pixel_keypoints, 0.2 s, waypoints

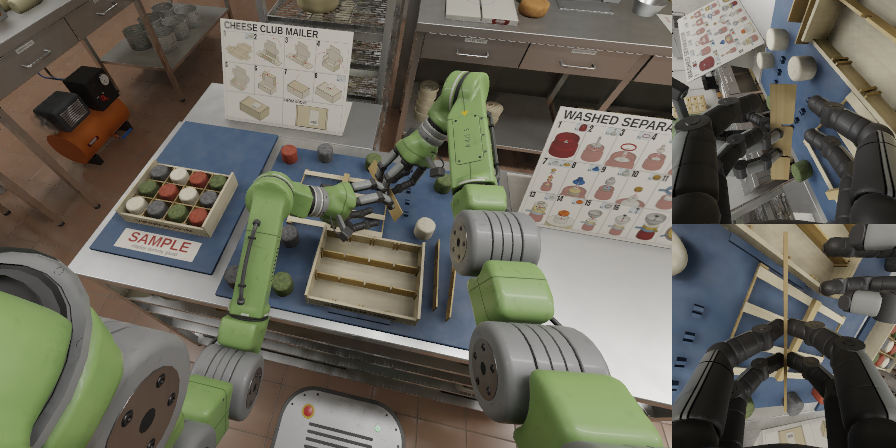R 124 -91 746, -47 61 64, -82 -5 -56, 0, tips 18 -4 146, 18 8 146, -18 7 146, -18 -5 145. L 93 -35 691, 82 5 56, -47 61 64, 42, tips 18 29 147, 18 -29 147, -18 -29 147, -18 29 146. Base. Head 12 56. Camera 707, 0 -56 -83

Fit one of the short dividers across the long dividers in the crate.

R582385501t500523485i500467478m500467479r500530480 L495467499532489502548460496t500499500i500500500m500499501r500500500 B500500500 E501500
